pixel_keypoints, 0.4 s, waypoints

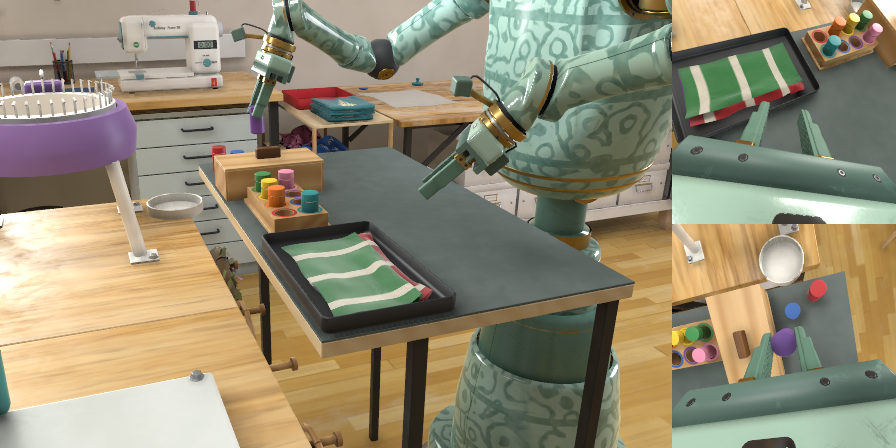R -167 -237 1420, -36 91 20, -36 -33 87, 29. L 141 -58 1015, -69 60 40, 24 -34 91, 39. Base. Camera 427, 1 -94 -35

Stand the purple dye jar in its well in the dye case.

R466260401446354404441348403 L656362500 B500500500
